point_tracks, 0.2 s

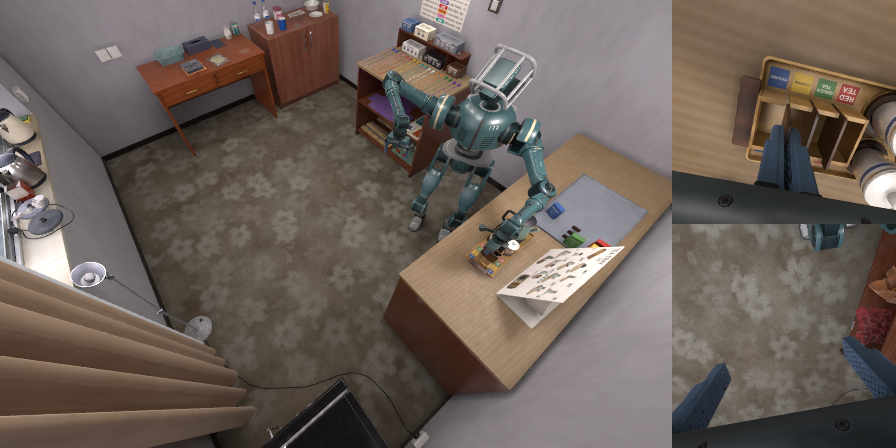R 336 -395 1549, 3 54 84, 86 42 -30, 110. L 728 132 1320, 4 54 84, 78 -54 32, 3. Base. Camera 1298, -3 -54 -84
0: (398.2, 135.5, 1.448)
1: (384.2, 148.9, 1.569)
2: (405.5, 156.8, 1.529)
10: (498.5, 238.0, 1.219)
11: (488.3, 249.1, 1.323)
12: (485.4, 251.9, 1.316)
base: (0.000, 0.000, 0.000)

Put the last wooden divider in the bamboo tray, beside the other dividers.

0: (398.2, 135.4, 1.448)
1: (384.2, 148.8, 1.568)
2: (405.5, 156.7, 1.529)
10: (498.2, 238.4, 1.221)
11: (487.9, 249.6, 1.325)
12: (485.4, 252.0, 1.319)
